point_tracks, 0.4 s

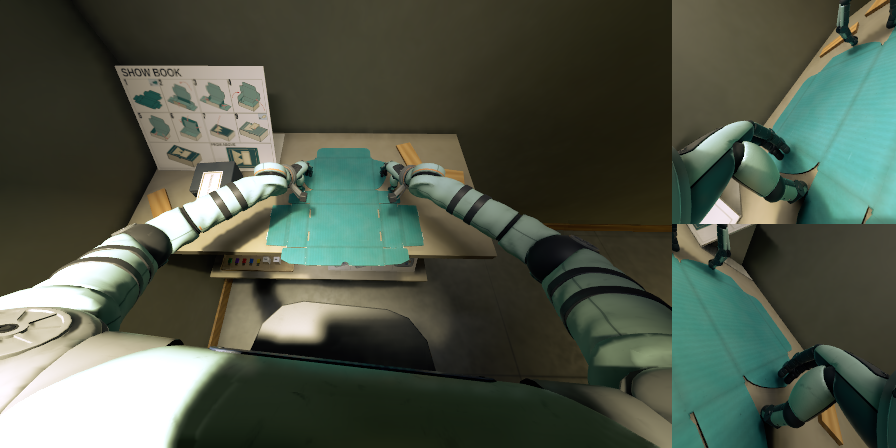R 167 -141 738, -7 27 96, -32 -92 24, 40, tips 12 13 104, 18 66 105, 4 66 106. L -100 -142 741, 9 28 95, -35 91 -24, 40, tips 13 -13 105, 18 -65 105, 3 -66 106. Base. Head 6 56. Camera 602, -1 -47 -88
0: (398.0, 160.5, 0.623)
1: (389.3, 188.3, 0.731)
2: (382.4, 172.3, 0.745)
3: (0.012, 0.013, 0.104)
4: (0.018, 0.066, 0.105)
5: (0.004, 0.066, 0.106)
10: (295.6, 160.0, 0.627)
11: (301.4, 187.9, 0.734)
12: (308.3, 172.3, 0.748)
13: (0.013, -0.013, 0.105)
14: (0.018, -0.065, 0.105)
15: (0.003, -0.066, 0.106)
base: (0.000, 0.000, 0.000)
head: (0.097, 0.982)

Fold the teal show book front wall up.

0: (399.1, 159.1, 0.614)
1: (390.8, 189.1, 0.721)
2: (382.2, 169.7, 0.738)
3: (0.013, 0.001, 0.104)
4: (0.018, 0.070, 0.105)
5: (0.004, 0.070, 0.106)
10: (295.8, 158.6, 0.621)
11: (301.0, 188.5, 0.727)
12: (309.2, 169.6, 0.744)
13: (0.014, -0.002, 0.104)
14: (0.018, -0.069, 0.105)
15: (0.003, -0.070, 0.105)
